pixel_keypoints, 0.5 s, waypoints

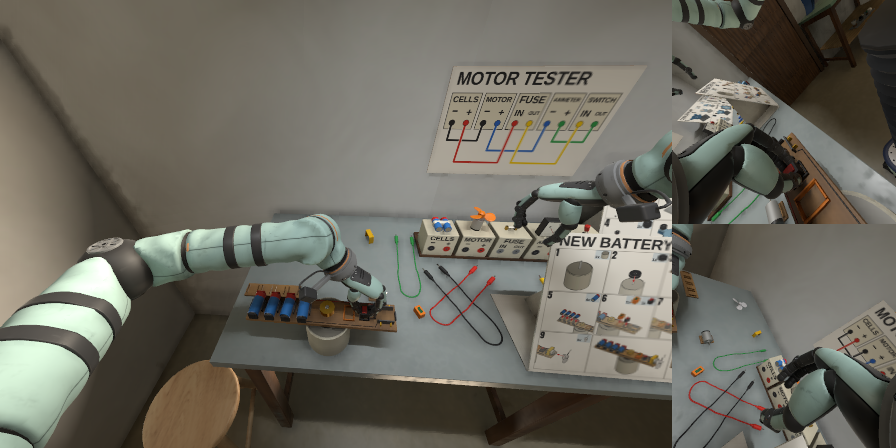R 349 12 426, 1 77 63, -37 -59 72, 39, tips 13 13 104, 18 65 105, 3 65 105. L 60 177 497, 1 79 62, -99 -7 11, 10, tips 13 -27 104, 17 -50 105, 4 -49 105. Base. Camera 1396, -1 -77 -64

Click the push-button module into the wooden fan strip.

R738415500714526495680493504t500500500 L531575515523631512532632514t503476490i500516493m500510496 B500500500
